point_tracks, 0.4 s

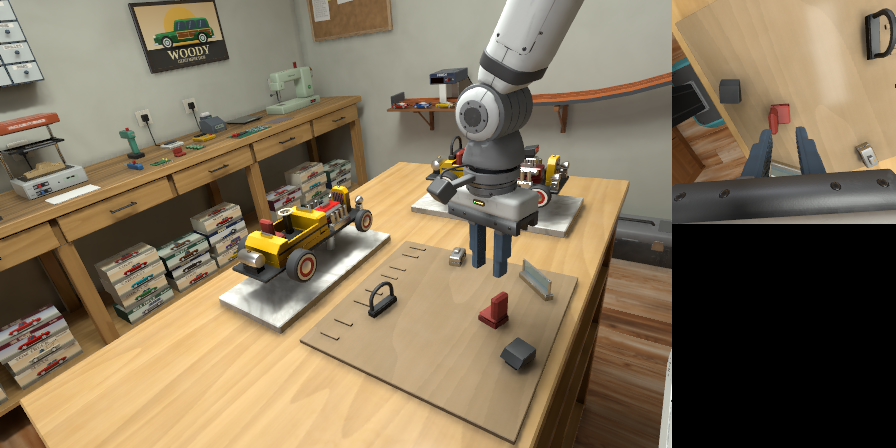R 226 58 580, 15 89 43, -55 -29 79, 26. Camera 451, -15 -89 -43
0: (489.9, 186.5, 0.528)
1: (502.0, 268.0, 0.562)
2: (475.4, 256.6, 0.598)

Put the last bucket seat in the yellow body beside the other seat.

0: (504.2, 209.2, 0.533)
1: (515.4, 288.6, 0.567)
2: (488.4, 275.9, 0.603)
